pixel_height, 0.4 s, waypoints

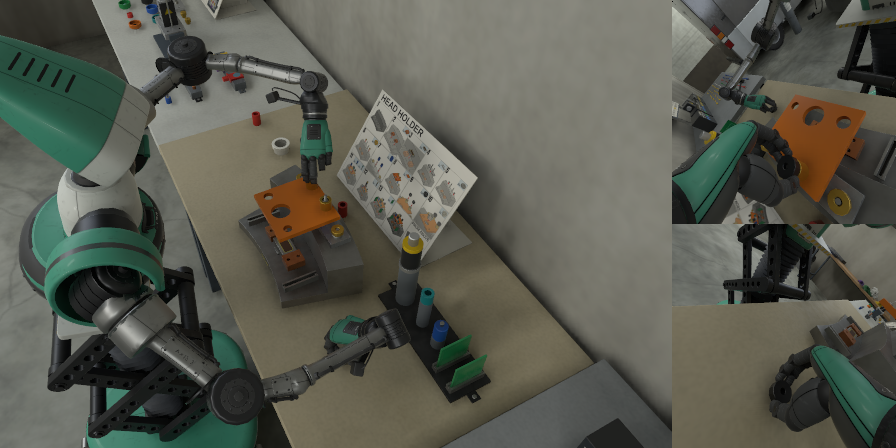R 11 1149 635, -1 100 1, -83 -1 56, 25, tips 16 27 124, 24 66 125, 7 67 125, -10 43 56, -22 42 51. L -68 945 1037, 2 100 1, 1 -1 100, 26, tips 17 -26 124, 24 -68 125, 6 -68 125, -10 -40 59, -21 -40 53. Base. Camera 1168, 0 74 67, 100 1 0

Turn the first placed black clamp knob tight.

R343356019500500500485t503532488i497483494m499485494r500500500l500500500 L311172223501608501485t496488497i499506499m500507498r500498497l500498498 B500500500
